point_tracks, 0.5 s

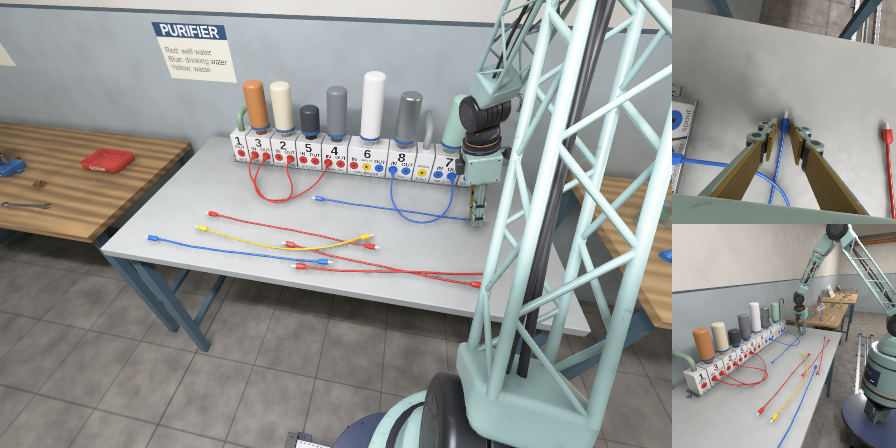R 436 -27 913, 25 72 65, -17 69 -70, 27. Base. Head -24 45. Camera 651, 0 -71 -70
0: (477.4, 183.3, 0.835)
1: (473.9, 209.5, 0.929)
2: (476.5, 219.6, 0.896)
base: (0.000, 0.000, 0.000)
head: (-0.418, 0.781)

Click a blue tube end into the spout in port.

0: (477.5, 183.7, 0.835)
1: (474.6, 212.6, 0.920)
2: (475.7, 216.9, 0.906)
